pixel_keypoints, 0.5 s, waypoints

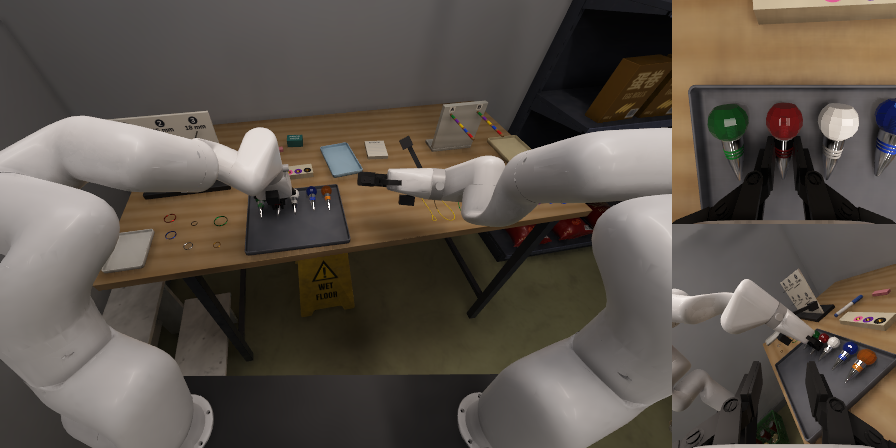R 79 -112 716, -98 -10 14, 16 -21 97, 47. L -179 -68 875, -4 42 91, 99 -11 10, 19. Camera 644, 0 -66 -75

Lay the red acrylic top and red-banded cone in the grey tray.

R580437501530433500531430501 L434432501451464502430467499
